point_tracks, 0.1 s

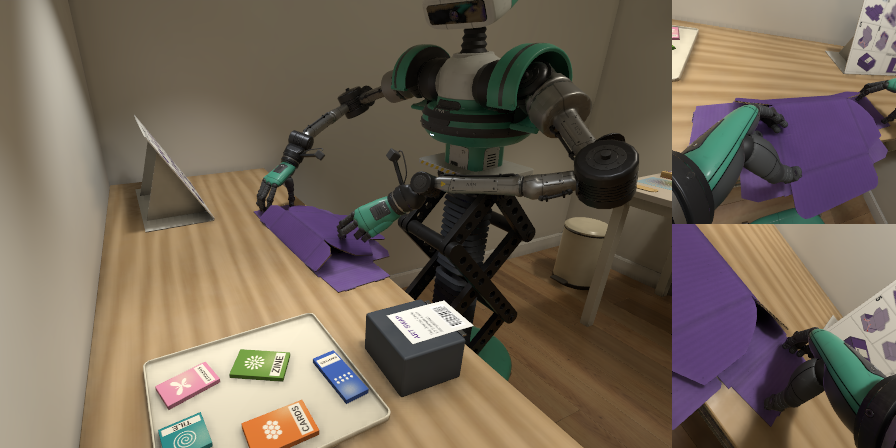R -177 -53 1279, -5 93 37, -65 25 -71, 85, tips 14 -4 124, 21 96 125, 4 96 125, -12 97 122, -28 97 106. L 51 7 1032, -27 37 89, 86 -33 40, 67, tips 15 -5 125, 24 -88 126, 5 -87 125, -10 -40 66, -21 -39 59. Base. Camera 475, 1 -92 -39
0: (278.6, 168.8, 1.234)
1: (290.9, 202.5, 1.316)
2: (265.9, 209.9, 1.242)
3: (0.014, -0.004, 0.124)
4: (0.021, 0.096, 0.125)
5: (0.004, 0.096, 0.125)
6: (-0.012, 0.097, 0.122)
7: (-0.028, 0.097, 0.106)
10: (371.6, 206.5, 0.926)
11: (369.2, 220.0, 1.050)
12: (340.4, 231.5, 1.015)
13: (0.015, -0.005, 0.125)
14: (0.024, -0.088, 0.126)
15: (0.005, -0.087, 0.125)
16: (-0.010, -0.040, 0.066)
17: (-0.021, -0.039, 0.059)
base: (0.000, 0.000, 0.000)

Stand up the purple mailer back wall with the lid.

0: (279.3, 171.0, 1.240)
1: (290.8, 204.8, 1.320)
2: (266.7, 211.7, 1.247)
3: (0.017, -0.001, 0.125)
7: (-0.028, 0.098, 0.105)
10: (362.3, 201.7, 0.924)
11: (360.6, 216.2, 1.048)
12: (333.0, 231.0, 1.009)
15: (0.006, -0.091, 0.126)
